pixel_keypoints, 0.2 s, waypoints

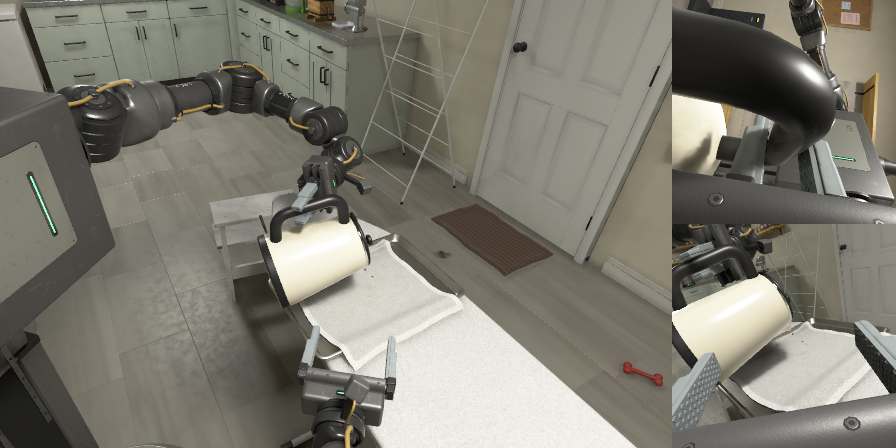R 26 183 679, 17 -60 79, 99 12 -12, 108. L -68 -22 822, -39 61 -69, -13 -77 -62, 23. Camera 1596, 3 -81 -58

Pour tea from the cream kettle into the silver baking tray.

R503779499475663499556681499 L490428498463468501466488493
